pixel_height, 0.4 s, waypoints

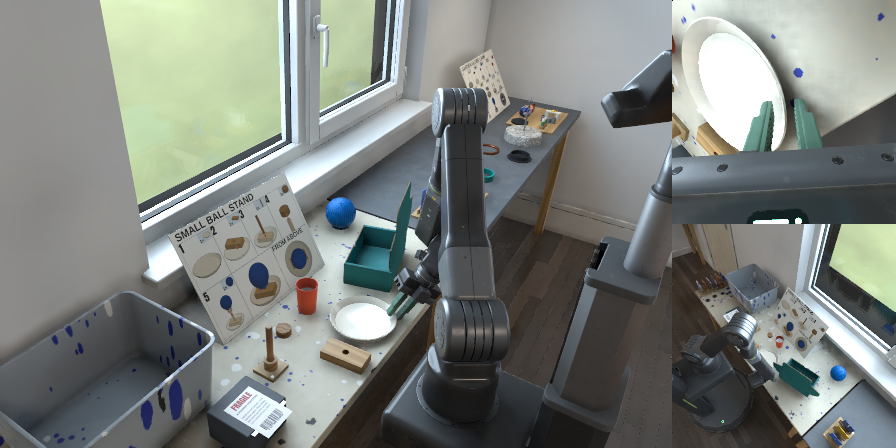R 179 955 1116, -54 84 -10, 82 55 15, 20. Base. Camera 976, 1 52 85, 100 -2 0

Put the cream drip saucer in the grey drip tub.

R395312022500500500480 B500500500
